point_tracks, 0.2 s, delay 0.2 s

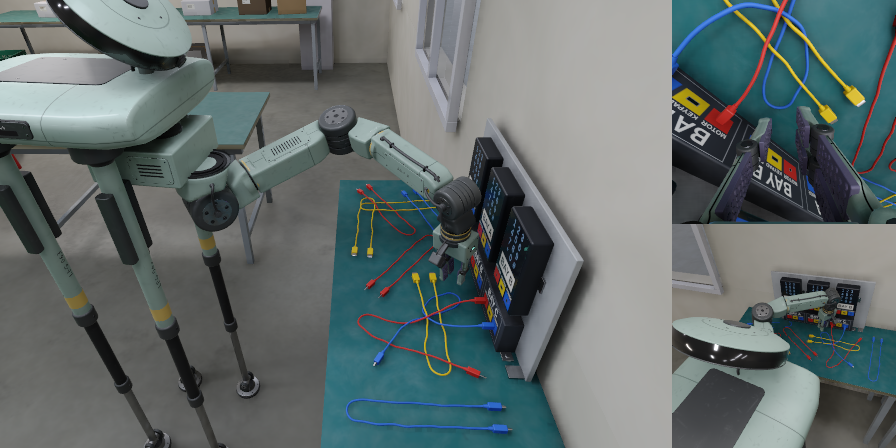R 282 120 1001, 17 69 70, -71 -41 58, 26. Base. Camera 777, -2 -80 -59
0: (454.3, 239.6, 0.917)
1: (461.4, 277.6, 0.988)
2: (444.7, 268.5, 1.014)
base: (0.000, 0.000, 0.000)

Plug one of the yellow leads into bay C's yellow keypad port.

0: (443.4, 235.8, 0.963)
1: (445.5, 267.0, 1.050)
2: (426.9, 266.0, 1.054)
